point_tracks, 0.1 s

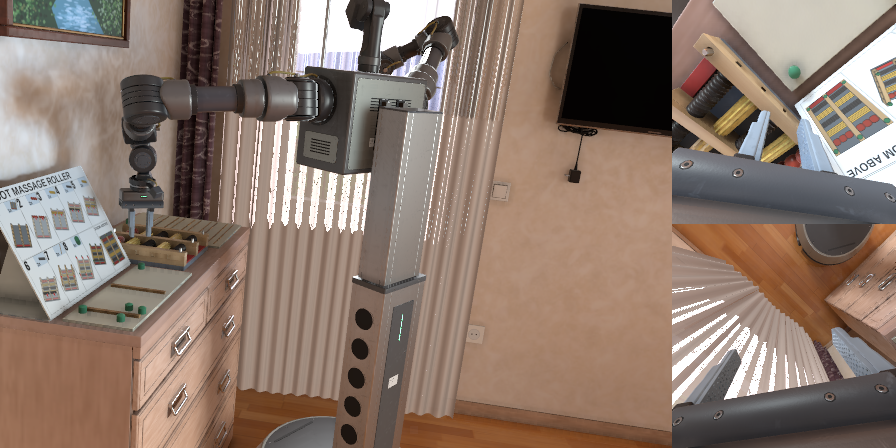R 125 -310 2374, -11 97 24, -64 11 -76, 110. L -544 22 1763, -11 96 24, -87 2 -50, 34. Base. Camera 601, 11 -96 -24
0: (372.4, 107.8, 2.345)
1: (378.6, 139.9, 2.423)
2: (357.8, 140.4, 2.324)
10: (140.9, 188.9, 1.734)
11: (129.1, 231.3, 1.750)
12: (149.0, 230.8, 1.777)
base: (0.000, 0.000, 0.000)

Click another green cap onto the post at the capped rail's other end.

0: (372.5, 107.8, 2.346)
1: (378.6, 139.9, 2.424)
2: (357.9, 140.4, 2.325)
10: (143.0, 194.4, 1.700)
11: (130.8, 237.4, 1.717)
12: (151.3, 237.3, 1.741)
